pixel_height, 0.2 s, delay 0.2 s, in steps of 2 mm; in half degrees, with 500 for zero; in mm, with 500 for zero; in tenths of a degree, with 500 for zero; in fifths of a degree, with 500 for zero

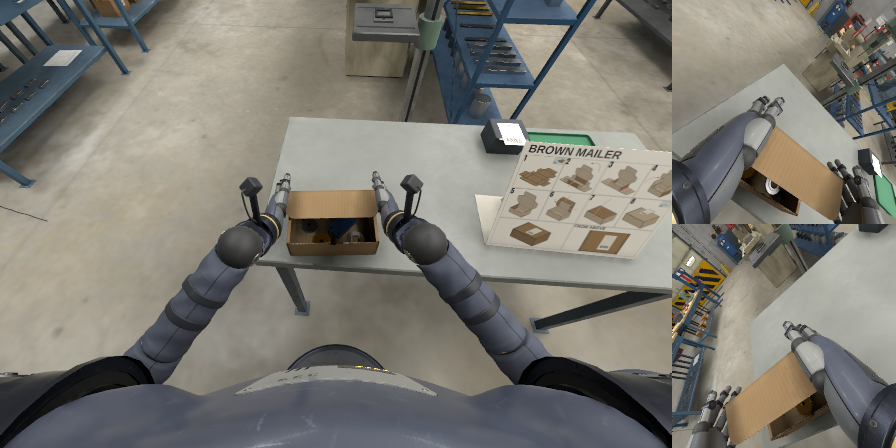R 33 492 367, -86 35 37, 49 35 80, 30, tips 56 104 75, 27 143 97, 4 153 102, -16 147 95, -39 120 87. L -52 493 365, 84 36 41, 52 -35 -78, 32, tips 55 -104 74, 27 -149 88, 4 -154 101, -16 -147 95, -40 -123 86. Base. Head 0 59. Camera 1503, 0 85 52, 100 0 0

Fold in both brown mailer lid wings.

R347200505500498503501i500500500m501500501r498490511l500500499 L315201504500501497497t503500500i499506509m499501501r498508509l500501500 B500500500 E500500
